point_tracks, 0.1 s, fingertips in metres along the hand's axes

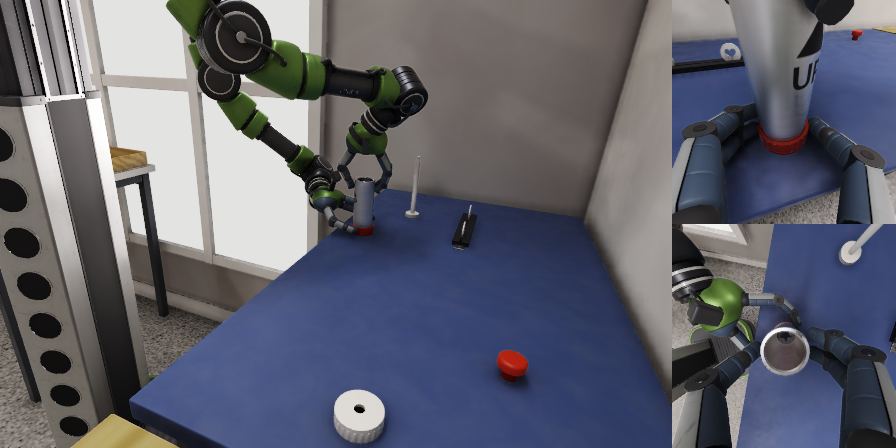R 68 -96 914, 0 78 62, 99 8 -10, 46, tips 0 -31 145, 12 32 146, -12 32 146. L 61 0 954, 73 55 -41, -65 35 -68, 51, tips 0 34 146, 12 -32 147, -12 -34 147. Base. Camera 366, 4 -93 -37
0: (366.0, 136.4, 0.839)
1: (349.7, 181.9, 0.917)
2: (377.5, 183.8, 0.910)
3 thumb: (0.000, -0.031, 0.145)
4 index: (0.012, 0.032, 0.146)
5 middle: (-0.012, 0.032, 0.146)
10: (325.0, 197.6, 1.003)
11: (350.7, 227.9, 0.930)
12: (367.9, 218.1, 0.978)
13 thumb: (0.000, 0.034, 0.146)
14 index: (0.012, -0.032, 0.147)
15 middle: (-0.012, -0.034, 0.147)
base: (0.000, 0.000, 0.000)

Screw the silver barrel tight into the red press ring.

0: (362.9, 136.3, 0.842)
1: (354.8, 182.0, 0.921)
2: (373.0, 184.3, 0.908)
3 thumb: (0.000, -0.012, 0.140)
4 index: (0.012, 0.017, 0.143)
5 middle: (-0.012, 0.017, 0.143)
10: (323.1, 198.4, 0.996)
11: (353.4, 227.2, 0.933)
12: (365.6, 218.9, 0.974)
13 thumb: (0.000, 0.029, 0.145)
14 index: (0.012, -0.029, 0.146)
15 middle: (-0.012, -0.030, 0.146)
